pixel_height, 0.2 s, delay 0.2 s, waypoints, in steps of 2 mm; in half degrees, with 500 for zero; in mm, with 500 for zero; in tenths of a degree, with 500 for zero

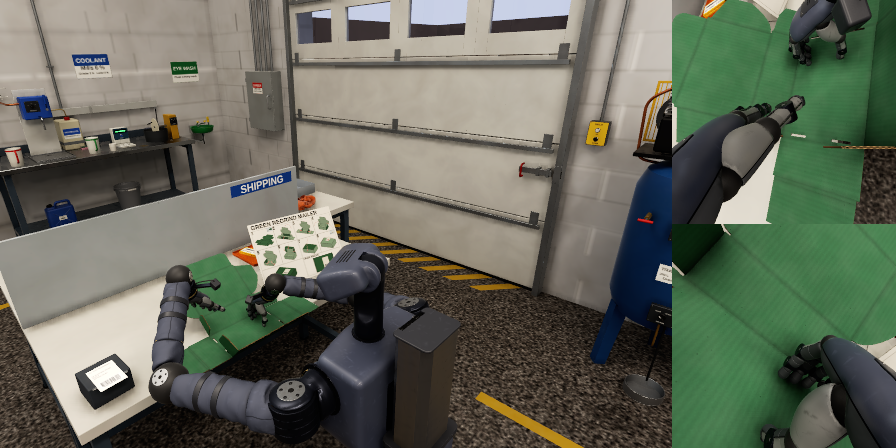R -317 922 1284, -1 100 0, -73 -1 68, 53, tips 14 14 124, 21 81 125, 4 84 125, -13 85 121, -28 87 109. L -456 801 1098, -2 98 -21, -6 -21 -98, 36, tips 70 -91 83, 26 -137 105, 5 -147 108, -17 -143 99, -40 -122 86. Base. Camera 1739, -1 38 92, 100 2 0

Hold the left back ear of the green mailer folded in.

R258321403500500499505t500497501i500502500m500500500r500501500 L201324468500499499560t450600541i495531520m500538517r505534521l511517516 B500500500
